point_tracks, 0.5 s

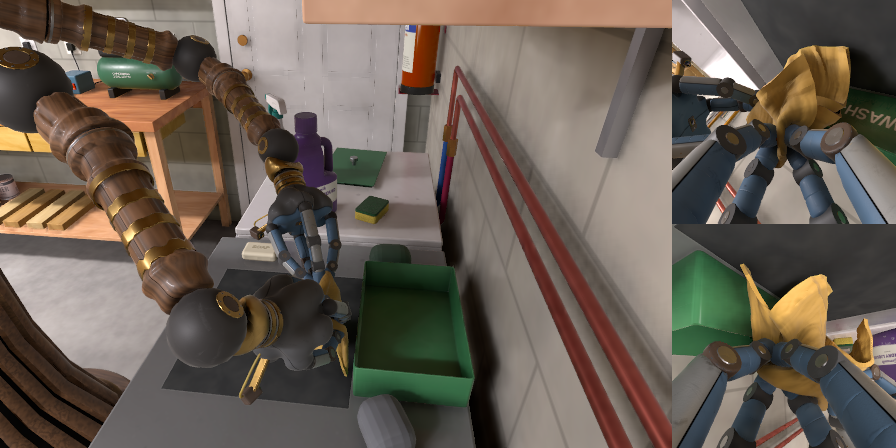R -9 154 699, 45 16 88, -29 -90 31, 8, tips 0 -24 184, 8 -13 178, -2 4 174, -11 -5 180. L -30 93 754, 31 87 -39, -18 46 87, 3, tips 0 12 179, 14 -3 181, 4 -11 181, -11 3 181. Base. Camera 610, 0 -85 -52
0: (289.8, 319.8, 0.594)
1: (332.0, 325.2, 0.695)
2: (327.1, 308.5, 0.704)
3: (0.000, -0.024, 0.184)
4: (0.008, -0.013, 0.178)
5: (-0.002, 0.004, 0.174)
6: (-0.011, -0.005, 0.180)
10: (299.5, 216.8, 0.801)
11: (317.3, 277.6, 0.764)
12: (319.1, 273.0, 0.744)
13: (0.000, 0.012, 0.179)
14: (0.014, -0.003, 0.181)
15: (0.004, -0.011, 0.181)
16: (-0.011, 0.003, 0.181)
base: (0.000, 0.000, 0.000)

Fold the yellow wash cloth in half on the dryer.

0: (289.8, 309.9, 0.589)
1: (333.1, 312.4, 0.691)
2: (329.0, 300.3, 0.697)
3: (0.000, 0.017, 0.159)
4: (-0.029, 0.000, 0.149)
5: (0.000, -0.024, 0.152)
6: (0.030, 0.000, 0.148)
10: (316.6, 206.4, 0.794)
11: (330.7, 264.6, 0.738)
12: (335.0, 258.5, 0.723)
13: (0.000, -0.017, 0.159)
14: (-0.029, 0.000, 0.148)
15: (0.000, 0.033, 0.146)
16: (0.033, 0.000, 0.146)
